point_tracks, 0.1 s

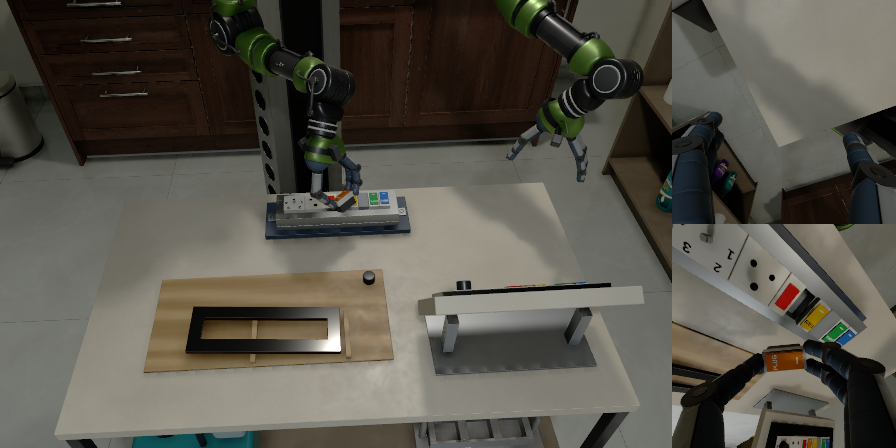R 11 -61 1231, 32 77 56, 70 -59 41, 40, tips 0 -28 144, 12 29 146, -12 29 146. L 451 -130 1232, 2 69 72, -90 -30 32, 126, tips 0 75 145, 12 -74 147, -12 -74 147. Base. Camera 1762, -2 -70 -72
0: (321.8, 147.6, 1.164)
1: (330.5, 202.7, 1.218)
2: (349.9, 186.8, 1.243)
3: (0.000, -0.028, 0.144)
4: (0.012, 0.029, 0.146)
5: (-0.012, 0.029, 0.146)
10: (560.2, 115.9, 1.145)
11: (511.5, 153.5, 1.255)
12: (580.9, 171.6, 1.209)
13: (0.000, 0.075, 0.145)
14: (0.012, -0.074, 0.147)
15: (-0.012, -0.074, 0.147)
base: (0.000, 0.000, 0.000)

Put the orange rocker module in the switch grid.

0: (332.4, 144.8, 1.161)
1: (337.2, 195.8, 1.231)
2: (344.5, 182.0, 1.259)
3: (0.000, -0.006, 0.137)
4: (0.012, 0.010, 0.141)
5: (-0.012, 0.009, 0.141)
10: (560.2, 116.0, 1.145)
11: (511.6, 153.5, 1.255)
12: (581.0, 171.7, 1.208)
